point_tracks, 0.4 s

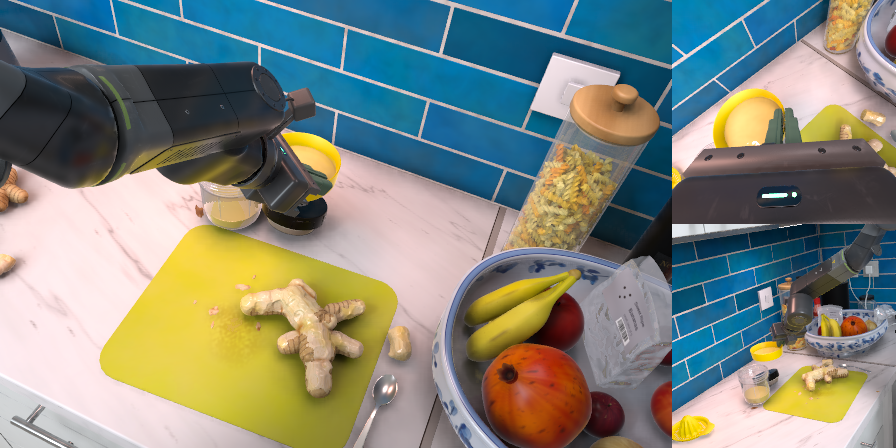R -22 -53 753, 53 14 84, 51 73 -44, 3. Camera 674, 9 -67 -74
0: (259.5, 160.8, 0.652)
1: (313.7, 175.8, 0.758)
2: (322.7, 188.4, 0.747)

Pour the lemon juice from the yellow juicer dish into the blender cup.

0: (216.5, 160.3, 0.647)
1: (276.9, 176.2, 0.752)
2: (284.4, 187.1, 0.744)
